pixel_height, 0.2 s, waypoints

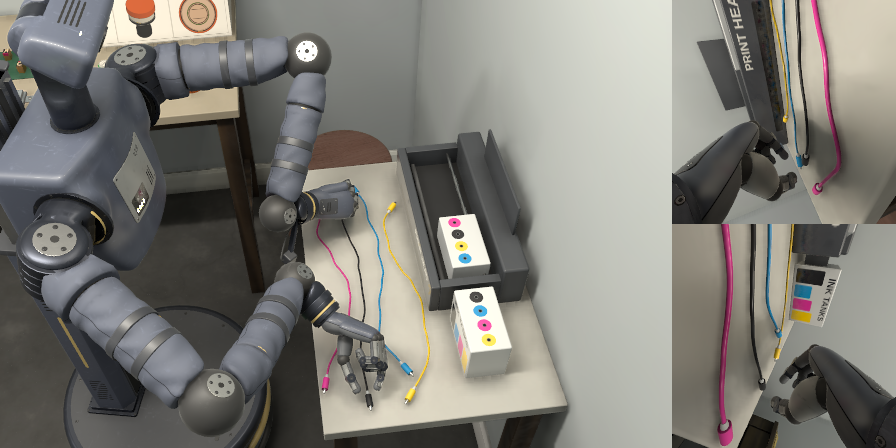R 19 1147 617, 11 53 -84, 99 0 13, 11, tips 15 28 125, 15 65 126, 6 44 74, -10 40 66, -22 39 59. L -26 1147 1069, 8 53 84, -99 -1 10, 11, tips 15 -29 124, 15 -65 125, 6 -44 75, -10 -40 66, -22 -39 60. Base. Camera 1190, -2 76 65, 100 3 0

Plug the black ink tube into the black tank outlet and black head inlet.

R366387031500503500499t500499500i500501500m500500499r500500500l500500500 L340200031500500500501t500500500i500499500m500500500r500500500l500500500 B500500500
